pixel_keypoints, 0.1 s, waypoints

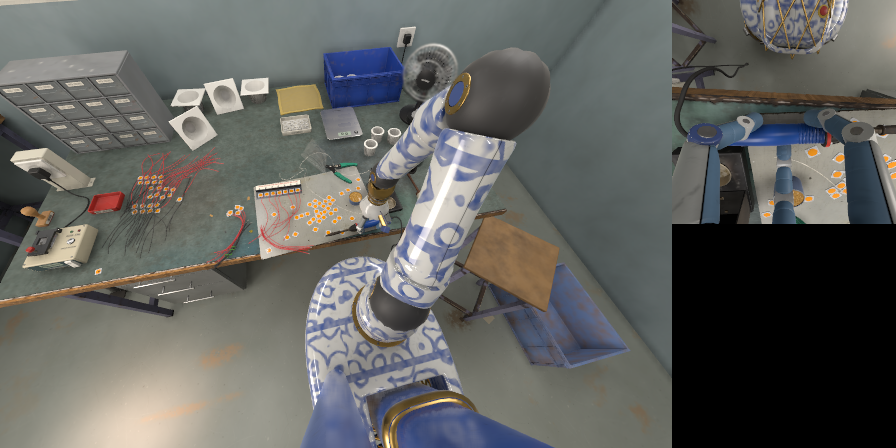R 116 -3 794, -4 50 87, -97 -24 9, 42, tips 0 -36 147, 33 15 147, -14 8 148. Base. Camera 1481, 0 -49 -87

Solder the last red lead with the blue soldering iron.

R538467496538499497525494495t500501499i497502499m512493494 B500500500
